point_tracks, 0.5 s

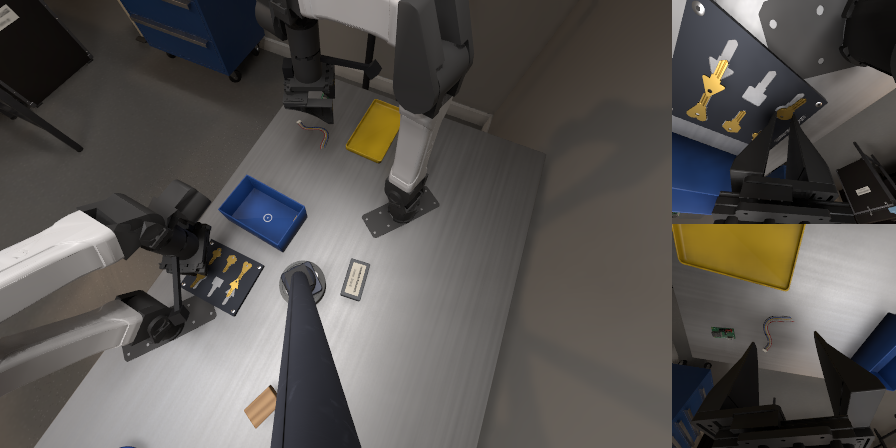R -11 -276 621, 2 35 94, -4 94 -35, 75. L -307 110 593, -10 28 96, -99 1 -10, 20. Camera 619, 0 -36 -93
0: (328.3, 58.7, 0.508)
1: (331.4, 90.9, 0.637)
2: (329.6, 122.3, 0.604)
10: (172.5, 265.4, 0.478)
11: (189.5, 272.1, 0.591)
12: (207.9, 271.7, 0.595)

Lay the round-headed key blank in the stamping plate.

0: (328.2, 58.7, 0.508)
1: (331.3, 90.9, 0.637)
2: (329.5, 122.3, 0.604)
10: (170.5, 269.2, 0.477)
11: (187.0, 270.8, 0.593)
12: (211.9, 269.9, 0.597)
